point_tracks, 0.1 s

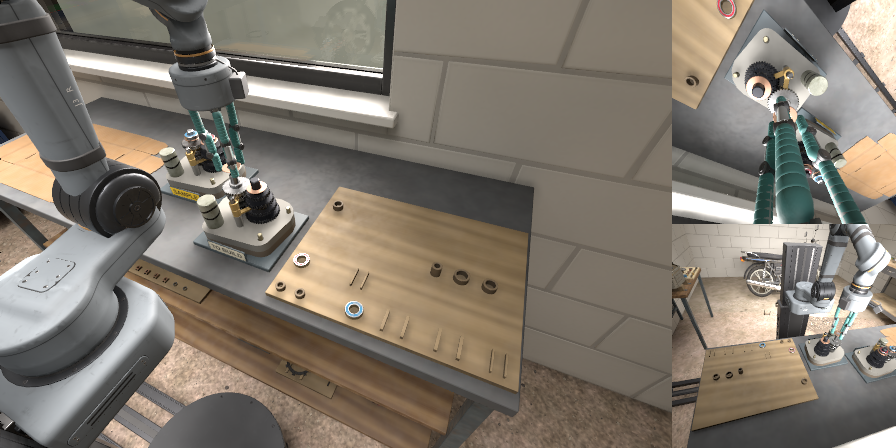R -221 -125 689, 5 72 70, -54 60 -59, 38. Base. Camera 557, -4 -71 -70
0: (212.1, 108.3, 0.605)
1: (239.5, 156.6, 0.706)
2: (219.3, 170.3, 0.672)
base: (0.000, 0.000, 0.000)

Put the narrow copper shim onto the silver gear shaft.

0: (212.8, 110.5, 0.608)
1: (238.5, 159.1, 0.706)
2: (221.4, 170.8, 0.677)
